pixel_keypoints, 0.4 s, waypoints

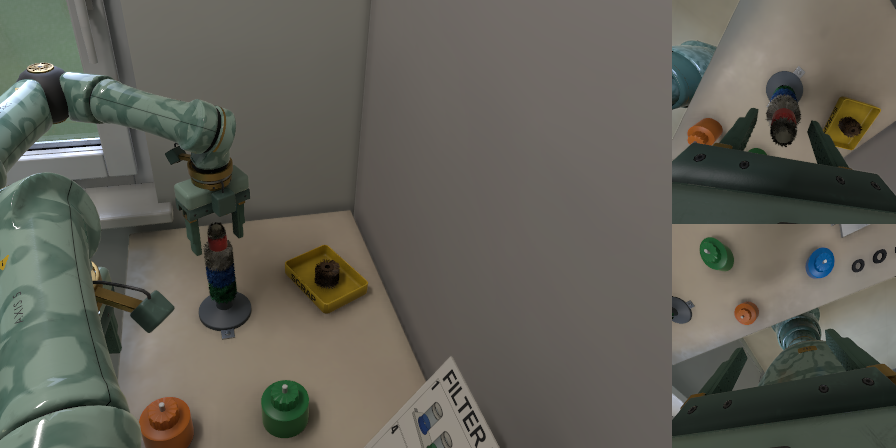R -245 169 558, -5 79 61, 8 61 -79, 110. L -204 25 944, -5 80 60, 77 -35 53, 70. Base. Camera 786, 5 -79 -61

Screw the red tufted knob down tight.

R231623500 L372381455402463460354490458 B500500500
